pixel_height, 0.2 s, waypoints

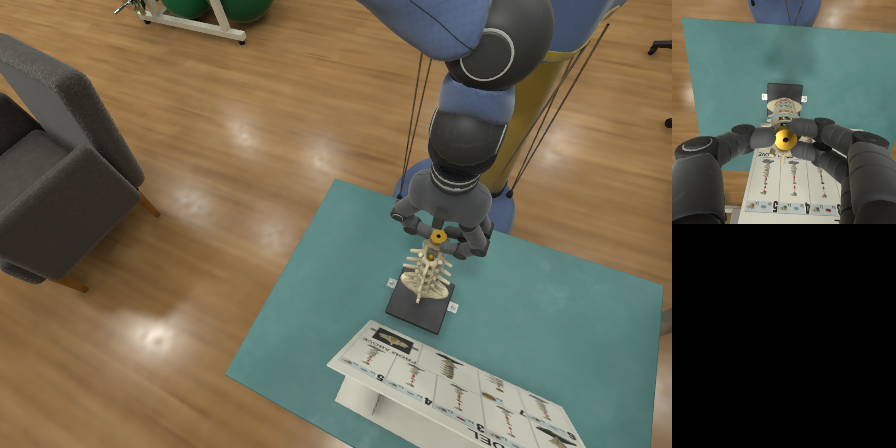R 107 568 279, 0 100 1, 90 0 -43, 15, tips 0 -20 158, 15 16 159, -15 19 160. Base. Camera 871, -10 87 49, 99 11 0

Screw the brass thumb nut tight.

R436237302500554500485t500508496i500493497m500491496 B500500500
